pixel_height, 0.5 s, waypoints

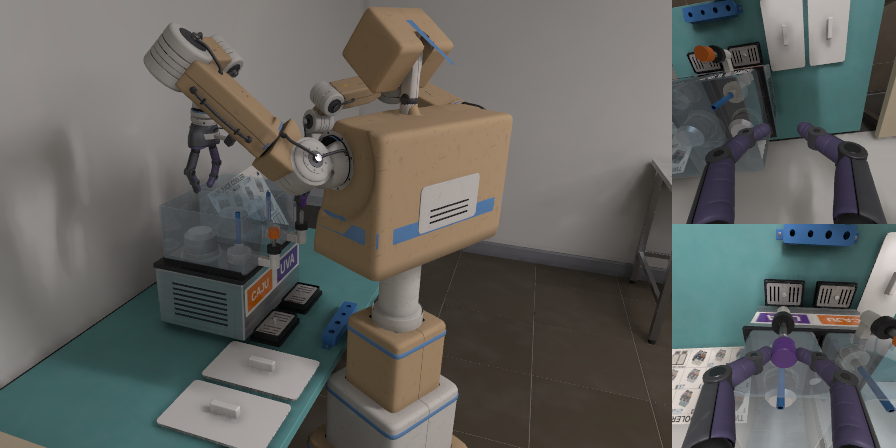R -86 522 1509, -19 98 7, -34 0 -94, 22, tips 0 -20 145, 0 19 146. L -302 394 1225, -8 100 4, -42 0 -91, 31, tips 0 24 146, 0 -24 146. Base. Camera 868, 1 37 93, 100 -3 0

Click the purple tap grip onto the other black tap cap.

R301203328499500500485t500530485i500458474 L202183474500500500501i500500500
